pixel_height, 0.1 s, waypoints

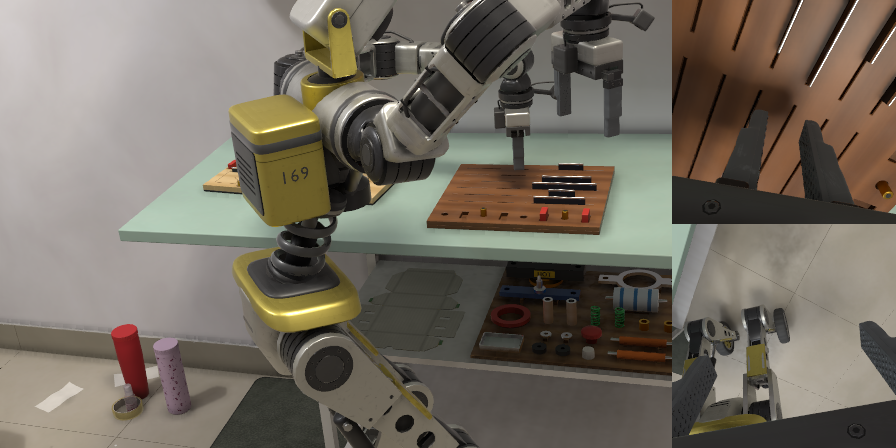R 313 484 1355, 0 100 0, 36 0 -93, 110. L 287 738 1848, -1 100 0, -13 0 -99, 26. Base. Camera 811, -5 41 91, 99 12 0

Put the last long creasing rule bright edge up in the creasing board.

R586116327500500500500 L549170057500523499500 B500500500
